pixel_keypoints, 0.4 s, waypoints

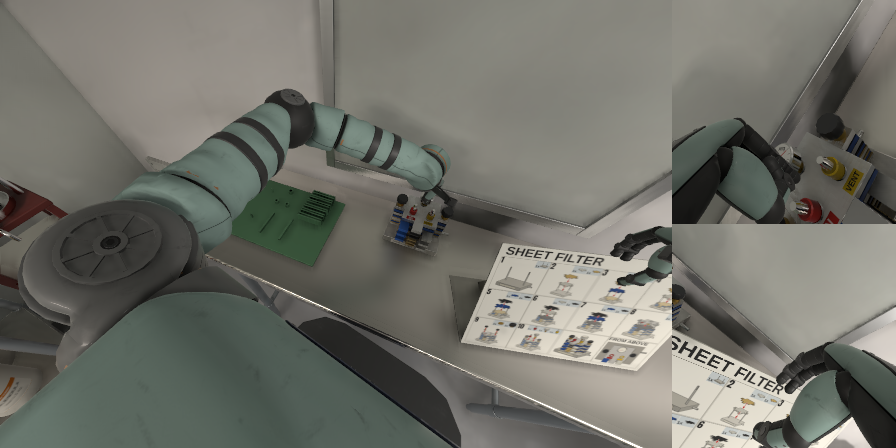R 469 69 364, 1 59 80, 53 -68 50, 43, tips 12 12 104, 18 67 105, 3 67 106. L 260 -65 645, 0 60 80, -65 61 -45, 0, tips 18 -37 67, 15 -39 104, 5 -37 62. Base. Head 33 54. Camera 671, 0 -59 -81

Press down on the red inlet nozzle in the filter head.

R874494497787585494783538501t500500500m500501500 L592417524577468521580462520t500500500i500499500m499500501 B500500500 E500500
